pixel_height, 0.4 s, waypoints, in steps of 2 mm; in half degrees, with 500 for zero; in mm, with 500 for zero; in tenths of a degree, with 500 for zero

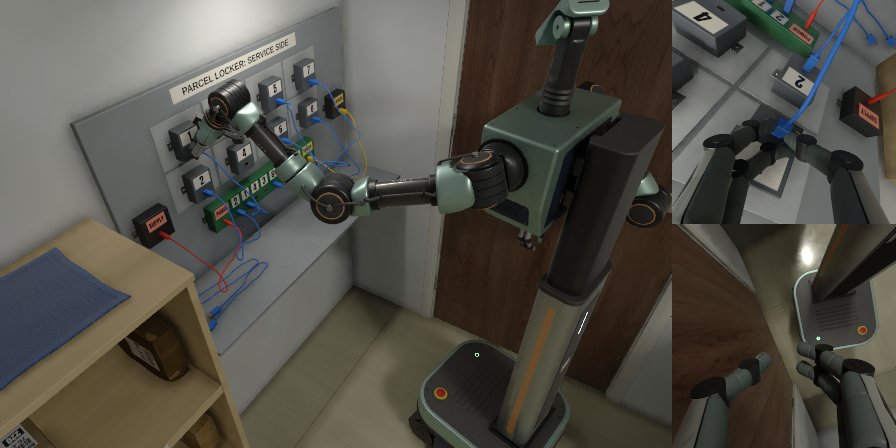R 612 1069 1198, 20 97 -15, -81 8 -58, 27, tips 0 -23 145, 12 22 147, -12 21 146. L -389 587 1068, -58 71 40, -20 35 -92, 0, tips 0 8 143, 12 -15 146, -12 5 139. Base. Camera 1849, -3 62 78, 100 5 0

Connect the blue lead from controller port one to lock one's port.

R533241390500500500499t500500500i500500500m500500500 L195148631500499500500t500492496i500509497m500503498 B500500500
